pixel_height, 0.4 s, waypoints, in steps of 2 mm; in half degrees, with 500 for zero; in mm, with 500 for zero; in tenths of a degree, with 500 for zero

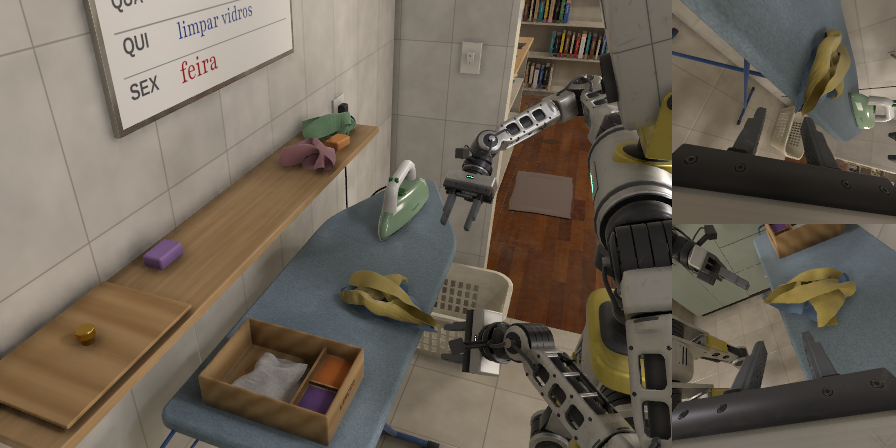R 261 631 1094, -42 61 -68, -85 1 53, 45. L 206 738 814, -43 60 68, 16 -69 71, 45. Base. Camera 1653, -1 50 87, 100 2 0

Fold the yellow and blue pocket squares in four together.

R454215513493501507500 L450336453527464465500
